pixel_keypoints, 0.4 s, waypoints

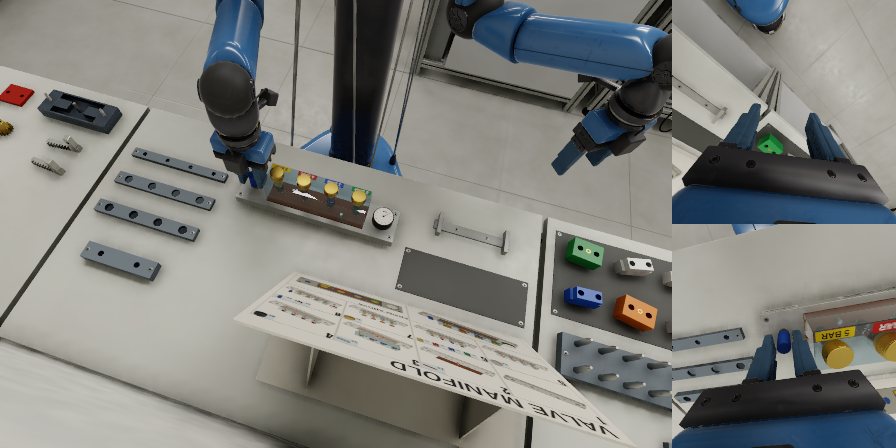R -159 -90 740, -3 44 90, 95 28 -10, 25. L 442 -115 705, -3 44 90, 95 -25 16, 64. Base. Camera 1534, 3 -44 -90

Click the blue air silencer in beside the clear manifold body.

R400338447403401454423410455 L785337500 B500500500
